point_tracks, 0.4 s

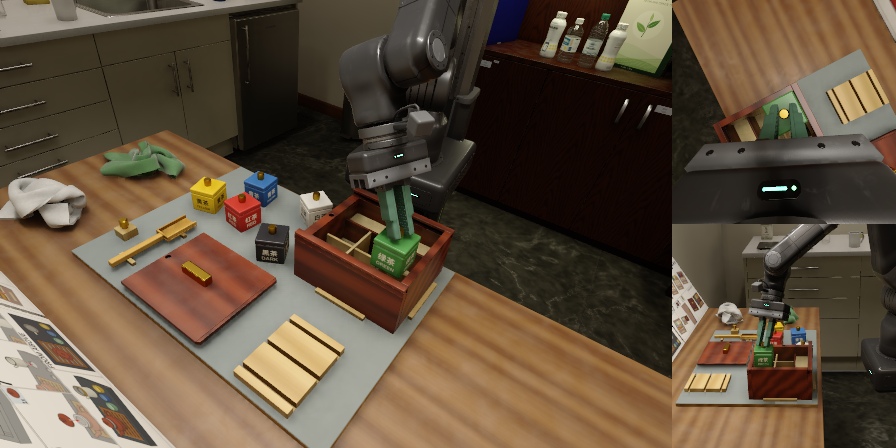R 94 7 594, 20 96 21, -85 27 -45, 14. Base. Camera 539, 8 -79 -61
0: (385.4, 146.2, 0.569)
1: (408.0, 224.3, 0.602)
2: (390.0, 230.8, 0.587)
base: (0.000, 0.000, 0.000)

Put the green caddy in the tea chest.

0: (381.0, 170.0, 0.585)
1: (399.6, 246.2, 0.616)
2: (389.2, 250.2, 0.607)
